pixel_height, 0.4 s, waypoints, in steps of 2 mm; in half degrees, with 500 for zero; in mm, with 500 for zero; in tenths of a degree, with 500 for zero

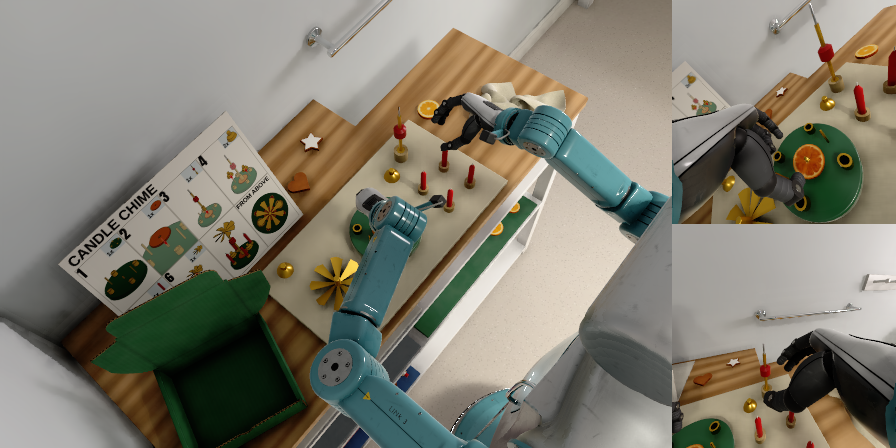R 93 975 694, -67 75 1, -12 -12 99, 44, tips 15 17 124, 24 76 125, 6 76 125. L -40 1091 570, 8 99 8, 65 1 -76, 40, tips 15 -9 117, 15 -85 118, 6 -43 74. Base. Camera 2027, -11 88 46, 99 12 0

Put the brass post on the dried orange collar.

R428119532517456477501t500499500i500500500m500500500 L365236468535490464501t500500500i501501501m500500500
